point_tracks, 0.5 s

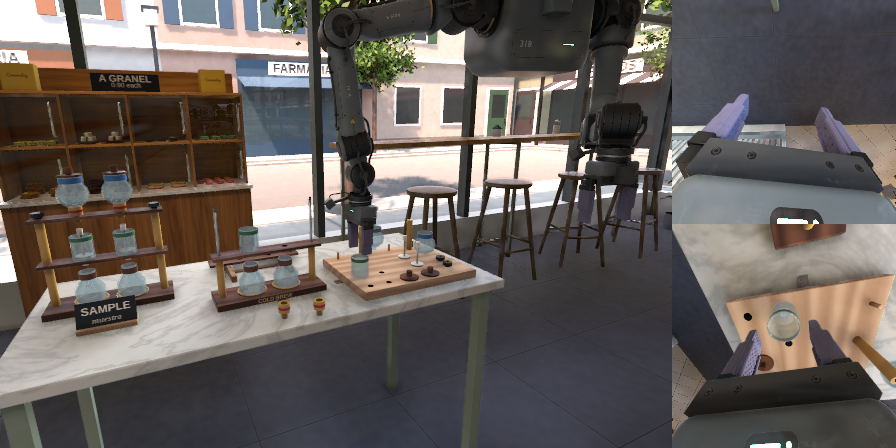R 68 65 1125, 1 97 25, -43 -22 87, 67. L 605 -19 889, 2 97 25, 98 -7 20, 94. Base. Camera 1181, -2 -97 -25
0: (358.9, 204.4, 1.095)
1: (366.6, 249.9, 1.086)
2: (351.7, 241.7, 1.163)
10: (611.6, 161.1, 0.859)
11: (624.2, 213.1, 0.900)
12: (581.6, 216.3, 0.878)
base: (0.000, 0.000, 0.000)

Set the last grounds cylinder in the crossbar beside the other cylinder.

0: (358.8, 217.8, 1.104)
1: (364.2, 261.7, 1.106)
2: (353.5, 255.2, 1.162)
